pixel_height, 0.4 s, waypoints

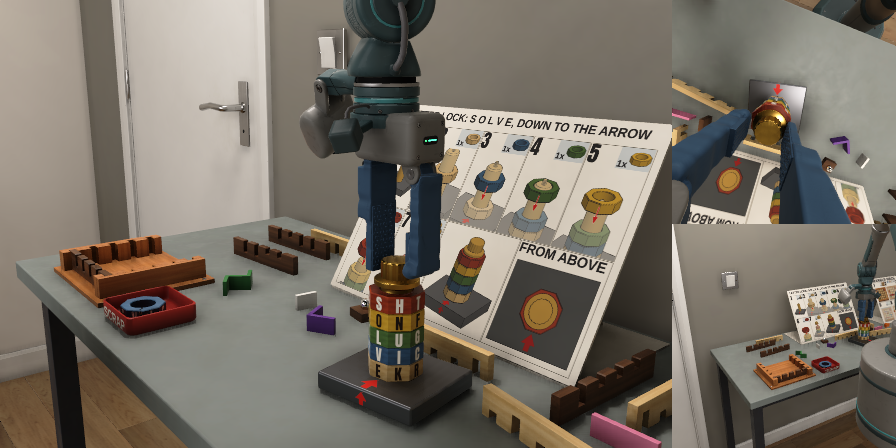R 48 201 677, 0 100 0, -63 0 78, 42. Base. Camera 340, 0 24 97, 100 0 0

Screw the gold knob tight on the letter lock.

R377261139500398502500 B500500500
